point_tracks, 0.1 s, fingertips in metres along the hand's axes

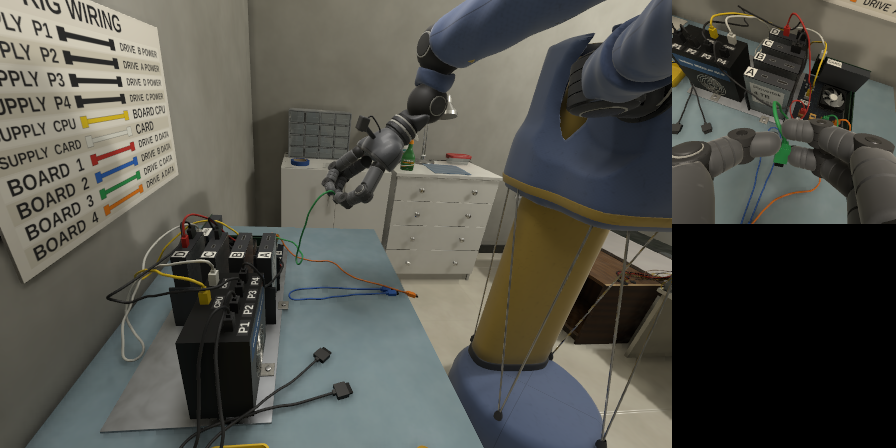R -5 -51 618, -70 70 11, -35 -47 81, 2, tips 0 -15 157, 15 7 159, -15 14 161. Base. Camera 1231, 7 -91 -41
0: (374.1, 155.7, 0.606)
1: (334.3, 200.4, 0.609)
2: (330.6, 196.0, 0.627)
3 thumb: (0.000, -0.015, 0.157)
4 index: (0.015, 0.007, 0.159)
5 middle: (-0.015, 0.014, 0.161)
base: (0.000, 0.000, 0.000)

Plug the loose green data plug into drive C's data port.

0: (368.4, 162.4, 0.587)
1: (320.6, 201.1, 0.585)
2: (317.8, 196.8, 0.601)
3 thumb: (0.000, -0.007, 0.153)
4 index: (0.015, 0.002, 0.157)
5 middle: (-0.015, 0.004, 0.156)
